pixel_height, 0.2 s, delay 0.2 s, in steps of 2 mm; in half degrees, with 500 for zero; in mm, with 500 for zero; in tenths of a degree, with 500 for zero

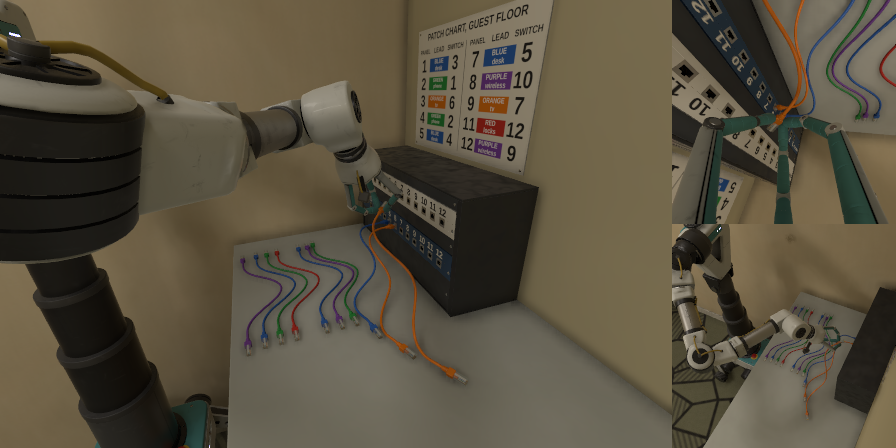R 77 259 680, 28 76 59, -88 -4 47, 7, tips 0 -20 199, 4 2 200, -4 1 199. Base. Camera 1262, -3 40 92, 100 6 0

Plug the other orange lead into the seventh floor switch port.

R380223473499537500504t500508498i486492494m514493494 B500500500
